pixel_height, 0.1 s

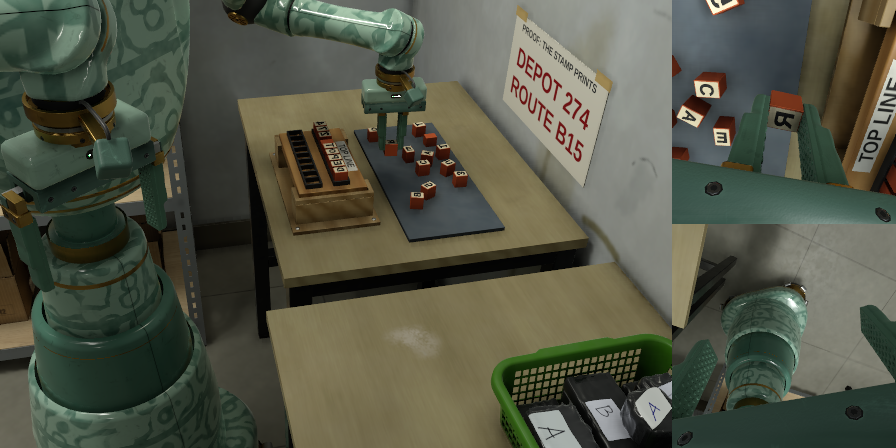R -206 406 517, 0 100 0, -66 0 -75, 110. L 116 673 1179, 1 100 0, -99 1 -11, 23. Base. Camera 760, 1 59 81, 100 -2 0

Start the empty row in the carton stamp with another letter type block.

R101243355500500500500 L371134117500497501477
